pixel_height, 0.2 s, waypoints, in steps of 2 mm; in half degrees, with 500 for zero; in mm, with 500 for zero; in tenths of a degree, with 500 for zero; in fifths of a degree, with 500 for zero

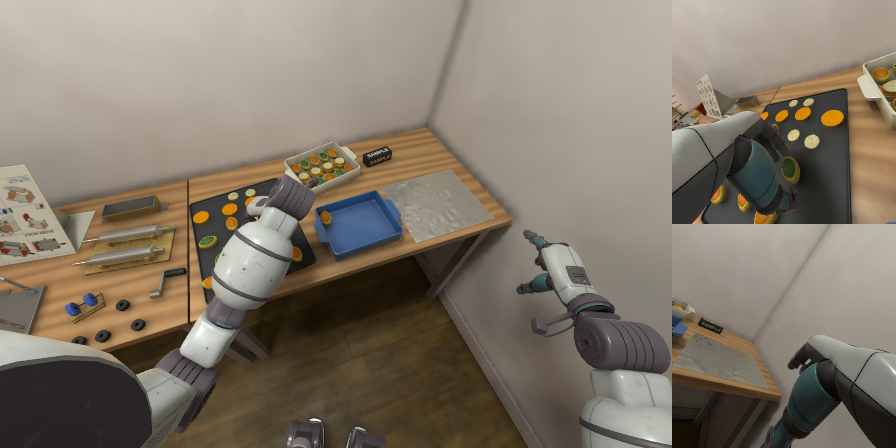R 479 583 316, 9 83 55, 14 -55 82, 86, tips 21 -14 152, 22 130 153, 9 54 93. L -198 650 468, -2 100 2, 89 2 -45, 54, tips 21 -21 154, 34 -95 155, 9 -95 154. Base. Head 9 53. Camera 1518, 0 80 60, 100 0 0

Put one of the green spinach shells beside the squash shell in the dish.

R525260468500500500501t500500500i500500500m500500500 L269228432499497500501t500500500i500501500m500500500 B500500500
